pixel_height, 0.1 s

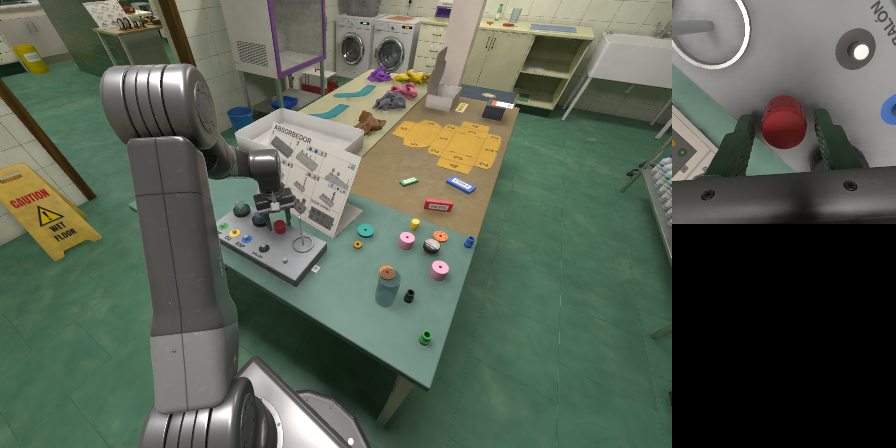R -184 616 612, 0 100 -1, -93 0 -36, 50. Base. Head -52 45. Camera 696, 0 71 70, 100 0 0

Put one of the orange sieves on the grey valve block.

R279217110502497501515
